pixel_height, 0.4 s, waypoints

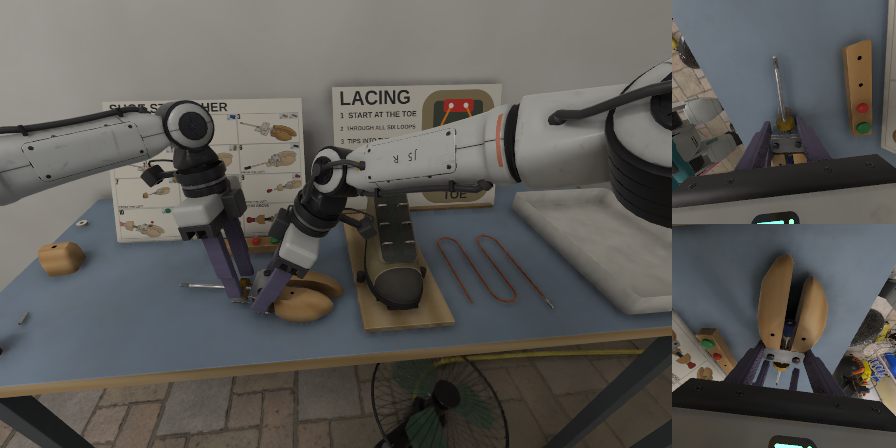R -121 396 364, -50 87 3, -6 0 -100, 68. L -166 380 368, 15 98 -15, 6 14 99, 47. Base. Head 4 36. Camera 425, 0 58 81, 100 0 0

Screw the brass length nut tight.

R266286029500500500490 L242286027499499501500
